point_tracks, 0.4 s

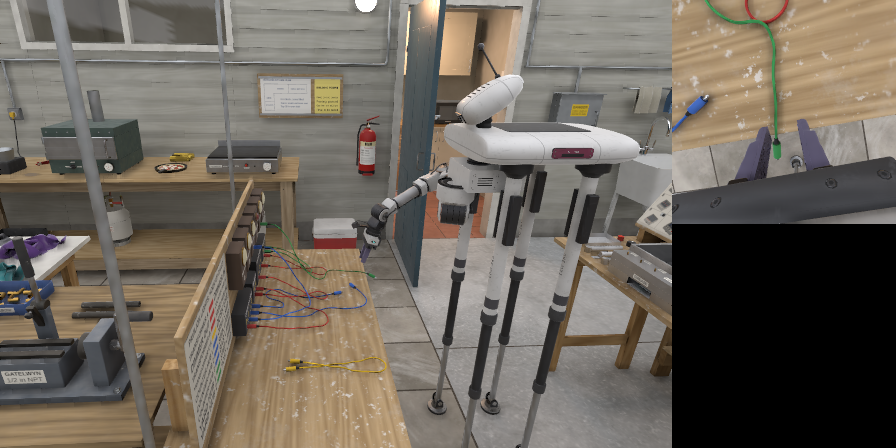R 119 151 1826, -32 89 32, -10 -36 93, 32. Base. Camera 889, 1 -93 -37
0: (371.3, 233.0, 1.788)
1: (362.8, 259.6, 1.802)
2: (361.0, 254.4, 1.851)
base: (0.000, 0.000, 0.000)

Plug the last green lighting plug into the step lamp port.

0: (368.4, 237.8, 1.785)
1: (359.3, 263.3, 1.810)
2: (358.9, 259.5, 1.844)
